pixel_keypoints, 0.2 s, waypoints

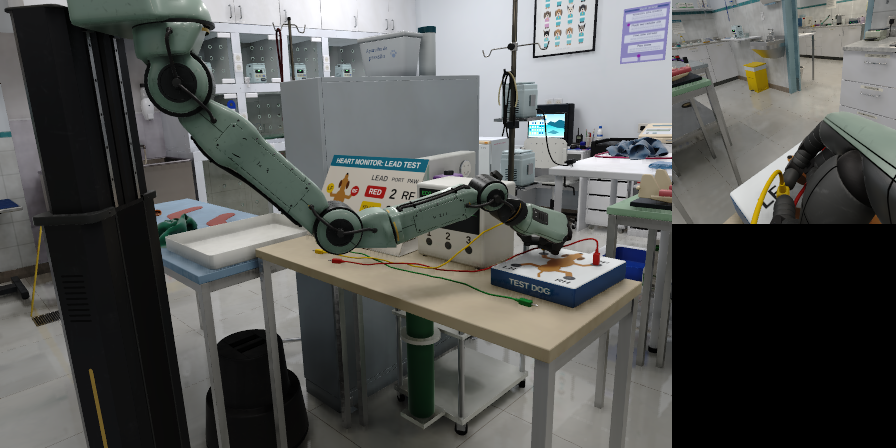R 518 52 1206, 30 58 76, 93 2 -38, 0, tips 21 41 128, 24 68 132, 8 54 76, -14 52 68. Base. Camera 436, -6 -97 -24

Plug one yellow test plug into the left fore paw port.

R708490501704532500709533502t504521489i505479486m500500500r500500500 B500500500
